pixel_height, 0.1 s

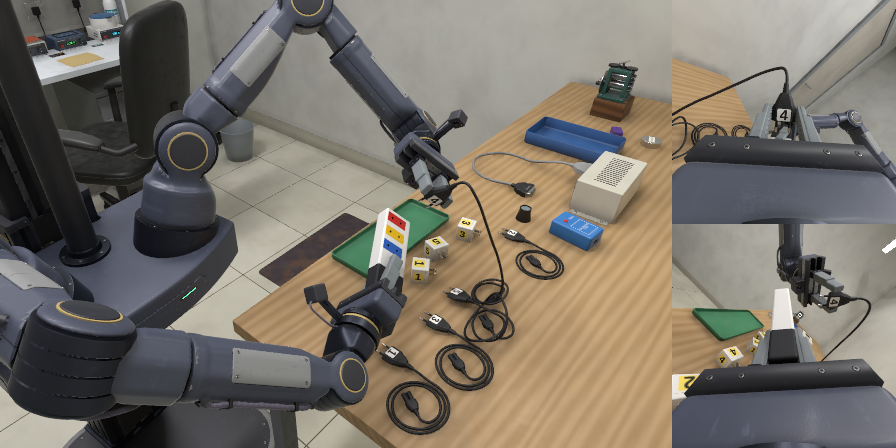R 78 529 612, 38 -7 92, 60 -74 -30, 28. L 157 430 680, 3 2 -100, -78 -63 -3, 34. Camera 701, -1 58 81, 100 1 0

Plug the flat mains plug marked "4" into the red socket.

R386267172500500500472 L419200252495501500466
